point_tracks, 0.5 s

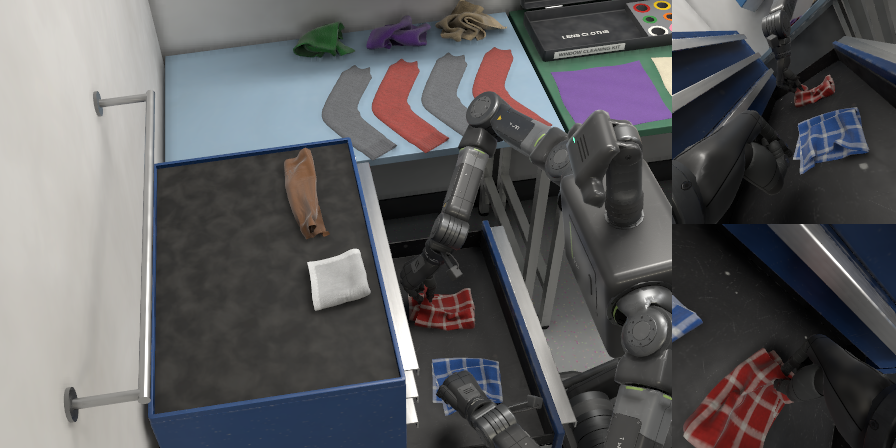R 215 185 2133, 27 65 71, -95 29 10, 0, tips 15 37 125, 17 52 126, 6 45 63, -10 43 56, -22 42 51. L 267 374 1892, -8 40 91, 39 85 -34, 0, tips 21 -44 81, 17 -47 124, 6 -44 74, -10 -40 66, -22 -39 60. Base. Camera 2286, -6 -69 -72
0: (413.0, 268.5, 2.048)
1: (427.2, 297.5, 2.132)
2: (419.3, 299.9, 2.134)
3: (0.015, 0.037, 0.125)
4: (0.017, 0.052, 0.126)
5: (0.006, 0.045, 0.063)
6: (-0.010, 0.043, 0.056)
7: (-0.022, 0.042, 0.051)
10: (470.7, 382.8, 1.783)
11: (460.3, 400.2, 1.889)
12: (456.3, 391.7, 1.896)
13: (0.021, -0.044, 0.081)
14: (0.017, -0.047, 0.124)
15: (0.006, -0.044, 0.074)
16: (-0.010, -0.040, 0.066)
17: (-0.022, -0.039, 0.060)
base: (0.000, 0.000, 0.000)

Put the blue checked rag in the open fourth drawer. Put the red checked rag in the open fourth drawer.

0: (415.7, 270.3, 2.055)
1: (423.2, 300.9, 2.141)
2: (415.1, 302.9, 2.141)
3: (0.017, 0.055, 0.119)
4: (0.020, 0.036, 0.120)
5: (0.006, 0.045, 0.062)
6: (-0.010, 0.044, 0.055)
7: (-0.021, 0.041, 0.052)
10: (470.7, 382.7, 1.783)
11: (460.4, 400.1, 1.889)
12: (456.3, 391.6, 1.896)
13: (0.021, -0.045, 0.080)
14: (0.017, -0.048, 0.125)
15: (0.006, -0.044, 0.075)
